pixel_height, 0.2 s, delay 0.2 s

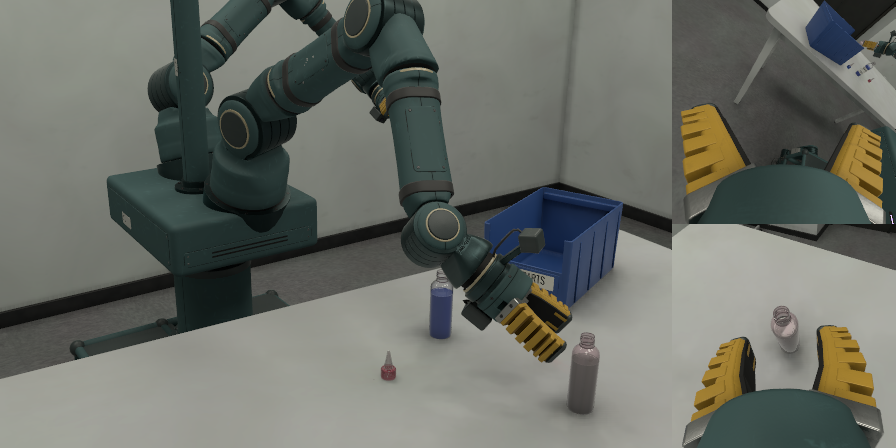R 271 485 909, 77 57 -28, -34 0 -94, 57. L 170 447 1916, 48 40 -78, -66 -42 -62, 87. Camera 584, 0 35 94, 100 1 0

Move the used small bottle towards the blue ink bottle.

R577360068500500500499 L408120137500500500501
